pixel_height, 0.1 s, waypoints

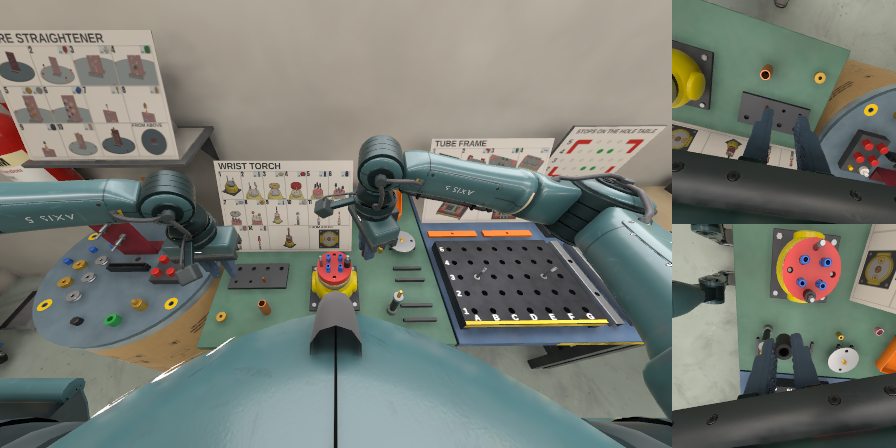R 64 389 270, 1 100 0, -33 0 94, 17. L -237 423 239, 0 100 1, -100 0 -7, 24. Base. Head 0 49. Camera 645, 0 75 66, 100 0 0

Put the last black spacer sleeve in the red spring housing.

R344246241501517501484 L223270222500500500500 B500500500 E500500
